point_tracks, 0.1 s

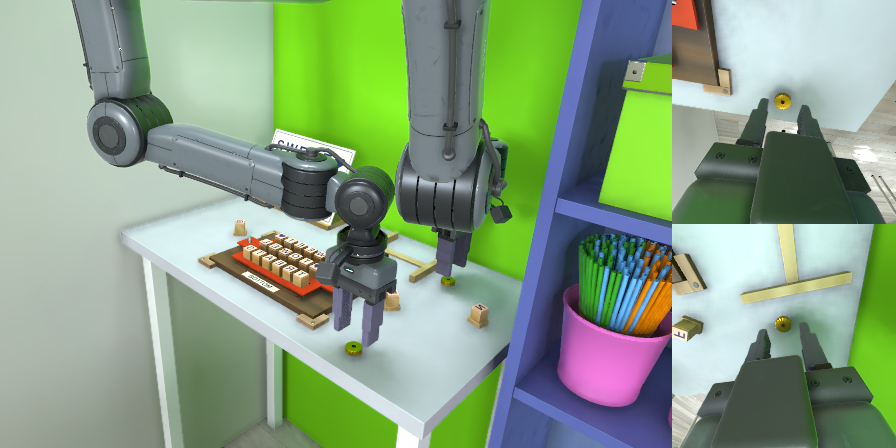R 216 74 976, -4 91 40, 68 -27 68, 44. L 30 154 774, -4 91 40, 74 30 -61, 44. Base. Camera 495, 4 -92 -40
0: (459.1, 203.1, 0.928)
1: (441.3, 268.4, 0.954)
2: (459.3, 257.3, 0.998)
10: (360.2, 255.0, 0.726)
11: (371.9, 336.3, 0.755)
12: (339.2, 318.1, 0.793)
base: (0.000, 0.000, 0.000)

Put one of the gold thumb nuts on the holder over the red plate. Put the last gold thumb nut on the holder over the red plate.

0: (457.5, 212.1, 0.935)
1: (439.9, 276.6, 0.962)
2: (457.7, 265.3, 1.005)
10: (359.4, 266.4, 0.733)
11: (371.0, 346.5, 0.762)
12: (338.7, 328.0, 0.801)
